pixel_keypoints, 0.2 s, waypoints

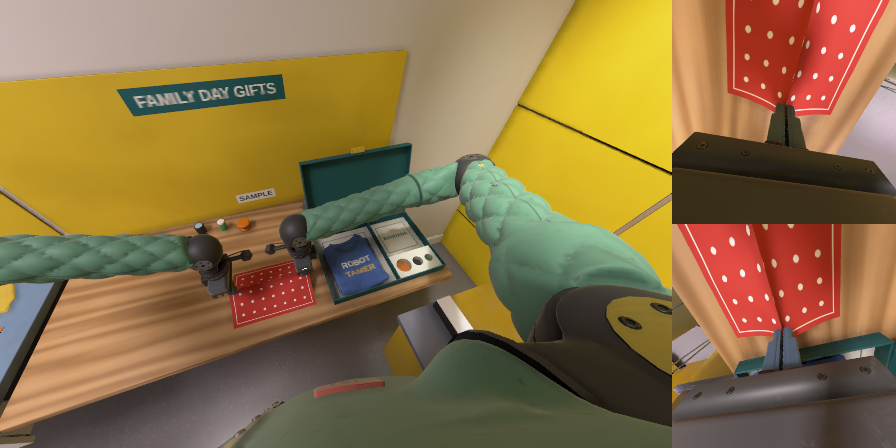R -105 156 745, 0 66 75, -29 -72 63, 2. L -323 207 699, 0 66 75, 30 72 -63, 2. Base. Head -18 48. Camera 724, 0 -66 -75

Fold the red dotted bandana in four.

R462530481467568481465555489 L378562478394598480393584488 B500500500
